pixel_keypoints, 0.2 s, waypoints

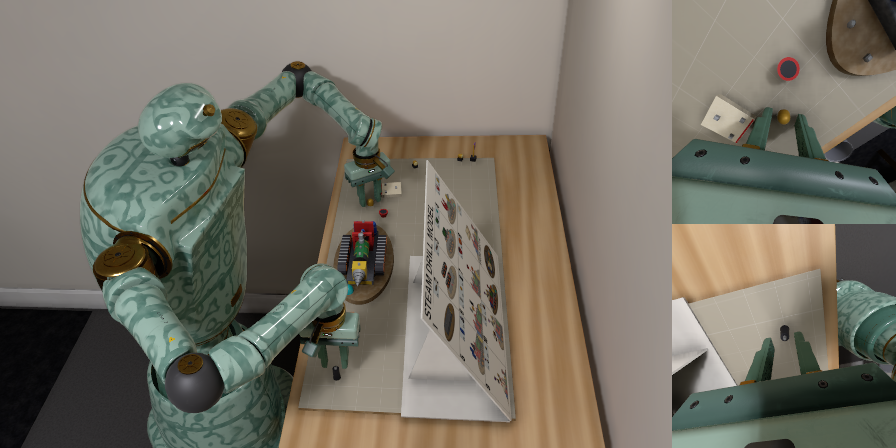R -3 273 1372, 9 77 64, -99 -1 16, 29. L 90 -66 1820, 9 76 64, -92 31 -24, 33. Base. Camera 1152, -10 -76 -64

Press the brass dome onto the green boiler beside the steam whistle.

R492641500511704500484701501 L530408501530465503537461499 B500500500
